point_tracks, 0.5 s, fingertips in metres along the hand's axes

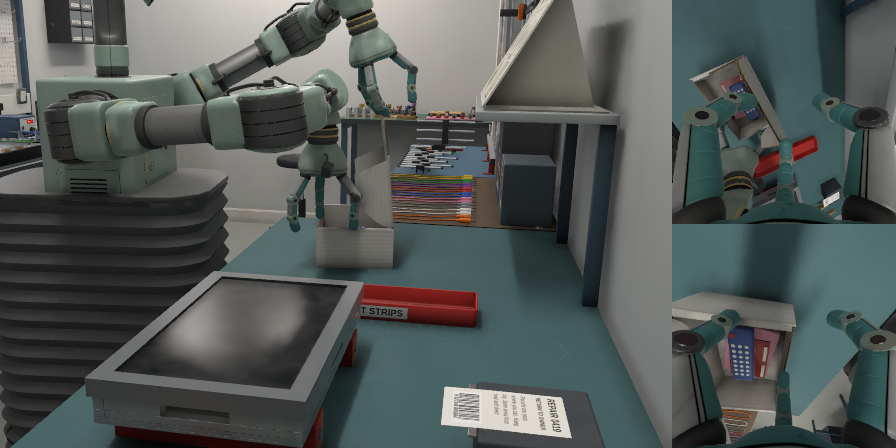R -25 -8 1340, 0 97 26, -92 -10 38, 107, tips 0 -62 147, 53 30 147, -53 30 147. L 107 -237 1385, 35 90 27, 93 -37 2, 71, tips 0 45 147, 38 -20 146, -39 -19 147. Base. Camera 404, 1 -97 -24
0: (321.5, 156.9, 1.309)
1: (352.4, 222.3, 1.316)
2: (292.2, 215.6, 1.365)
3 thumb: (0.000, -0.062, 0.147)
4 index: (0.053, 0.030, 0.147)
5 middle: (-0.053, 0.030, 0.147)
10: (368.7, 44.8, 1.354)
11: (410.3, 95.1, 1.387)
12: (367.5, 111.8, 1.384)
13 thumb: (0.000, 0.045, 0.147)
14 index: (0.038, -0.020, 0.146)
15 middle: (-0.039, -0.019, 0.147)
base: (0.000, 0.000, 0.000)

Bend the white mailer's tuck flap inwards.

0: (322.3, 160.6, 1.314)
1: (349.2, 225.5, 1.322)
2: (295.8, 219.8, 1.363)
3 thumb: (0.000, -0.058, 0.147)
4 index: (0.053, 0.030, 0.146)
5 middle: (-0.046, 0.027, 0.148)
10: (357.4, 66.6, 1.367)
11: (397.8, 117.9, 1.396)
12: (351.8, 132.8, 1.396)
14 index: (0.039, -0.026, 0.148)
15 middle: (-0.039, -0.026, 0.147)
